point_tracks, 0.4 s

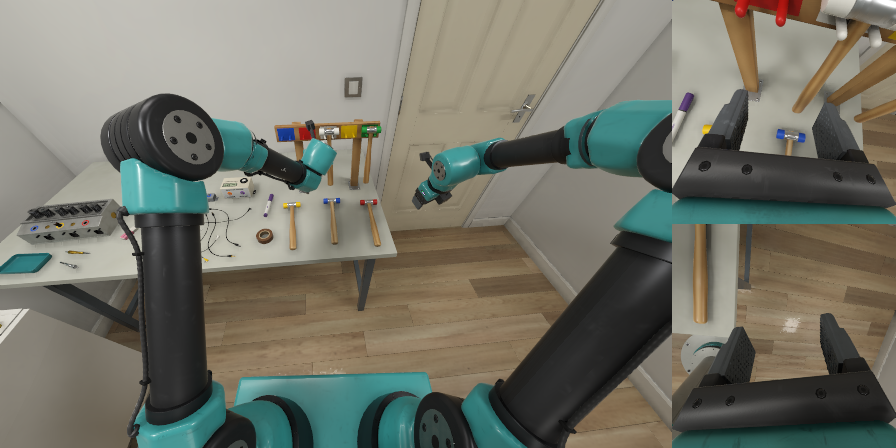R 298 -85 732, 4 30 95, 89 -44 10, 70. L -68 -243 822, -10 -26 96, 99 -8 9, 69. Camera 680, 0 -67 -74
0: (441.3, 179.0, 0.618)
1: (414.6, 203.0, 0.727)
2: (437.9, 191.1, 0.736)
10: (317.6, 156.1, 0.707)
11: (328.7, 156.3, 0.826)
12: (304.4, 157.6, 0.819)

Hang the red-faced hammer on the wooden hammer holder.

0: (404.6, 182.3, 0.707)
1: (385.5, 200.2, 0.819)
2: (404.5, 195.5, 0.824)
10: (282.2, 162.3, 0.659)
11: (298.2, 163.6, 0.784)
12: (267.2, 167.1, 0.765)
